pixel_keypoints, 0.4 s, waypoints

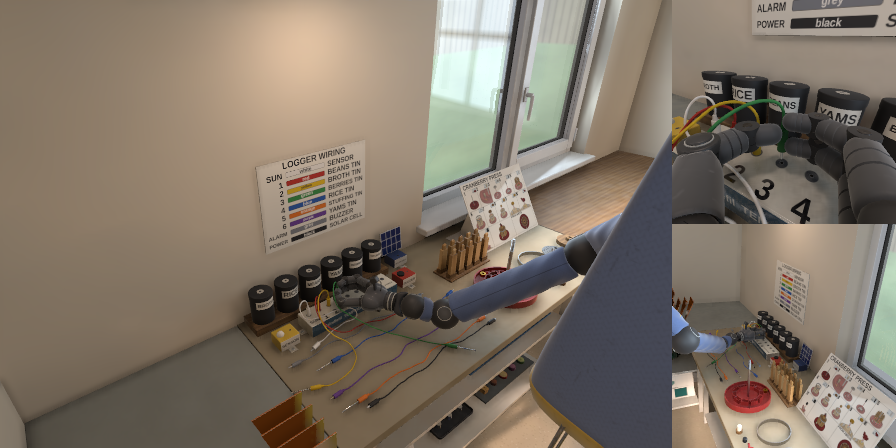R 5 216 1411, -88 -13 46, 47 -44 76, 1, tips 0 -14 159, 15 8 160, -15 12 160. Base. Camera 937, -3 -89 -46

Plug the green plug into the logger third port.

R532610506499601508501597503t500517488i500485491m500485492 B500500500
